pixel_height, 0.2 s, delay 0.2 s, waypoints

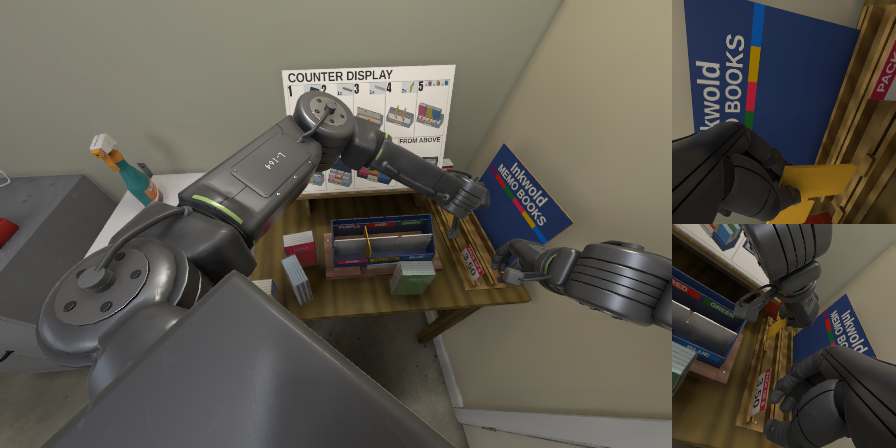R 318 420 199, 0 100 0, 27 0 96, 13, tips 12 27 104, 20 51 105, 5 52 105, -8 33 55, -18 33 50. L 335 473 423, -1 78 63, -100 3 -5, 0, tips 12 -34 104, 20 -43 106, 5 -44 104, -8 -34 51, -17 -32 46. Base. Head 36 53. Camera 598, 0 80 60, 100 0 0

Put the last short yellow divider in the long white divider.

R499271178500498500501t500500500i501500500m500501501r500500499l501499499 L455210150498497504500t505468482i494519490m499513492r500500500l501500500 B500500500
